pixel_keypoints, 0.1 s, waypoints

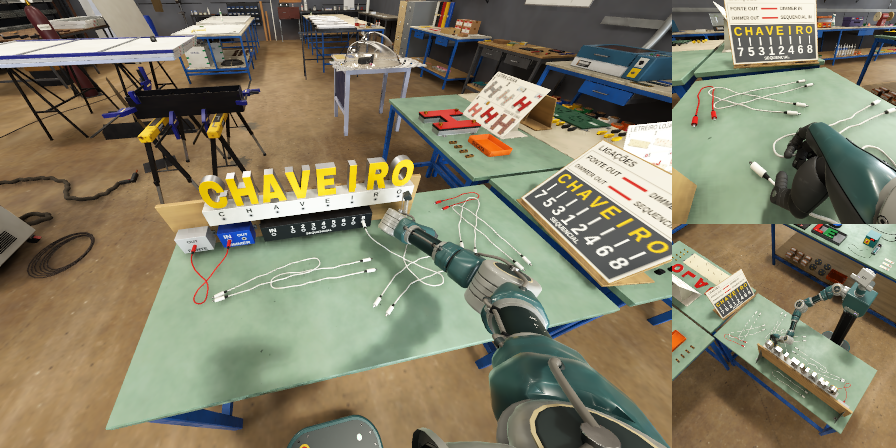R 318 42 850, 21 16 96, 93 27 -25, 10, tips 17 29 106, 18 65 108, 6 43 74, -10 40 66, -22 39 60. Base. Head -11 46. Camera 668, 0 -70 -72

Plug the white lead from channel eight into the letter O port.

R588503520576508519587512516i500501500m500500499r500500499l500500500 B500500500 E504501
